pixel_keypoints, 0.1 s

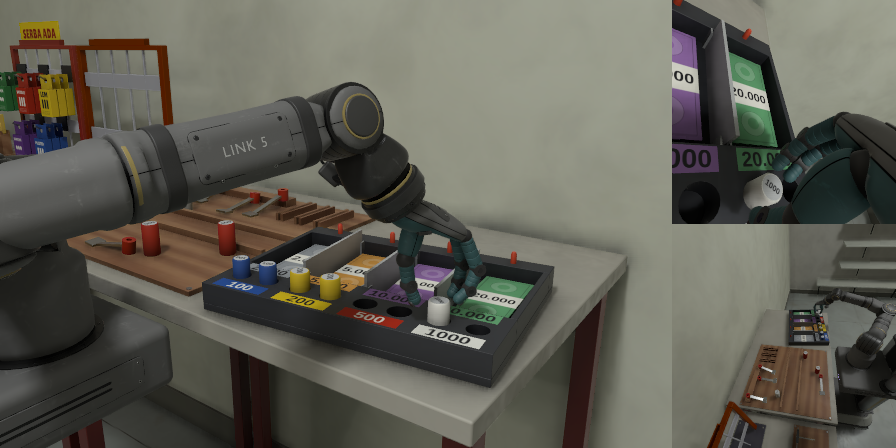R 106 74 654, 2 96 30, 97 -9 24, 33, tips 13 17 104, 18 62 105, 3 63 105. Base. Camera 324, -1 -96 -29

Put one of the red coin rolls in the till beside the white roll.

R584384514556551513606544513t500498500i500502500m500502500 B500500500
